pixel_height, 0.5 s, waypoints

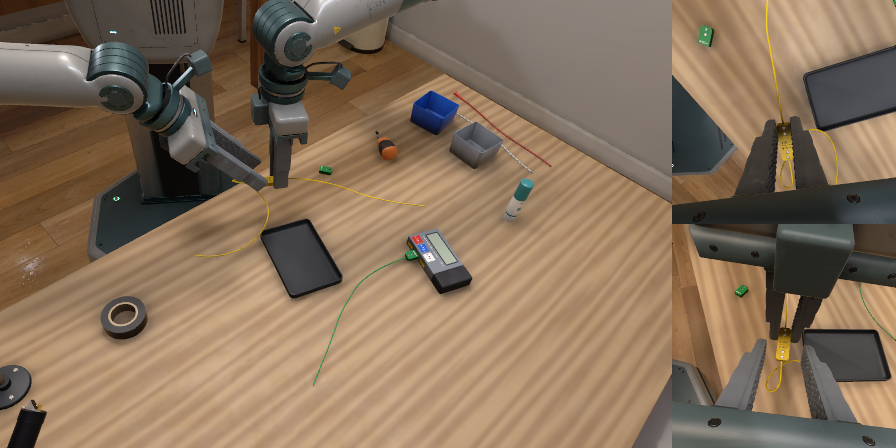R -68 576 628, 65 73 21, 30 0 -95, 41. L -28 593 641, 0 100 0, 30 0 -95, 16. Camera 686, 9 74 67, 99 -12 0

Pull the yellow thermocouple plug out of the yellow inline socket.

R260175099500500500500 L278175093500500500486
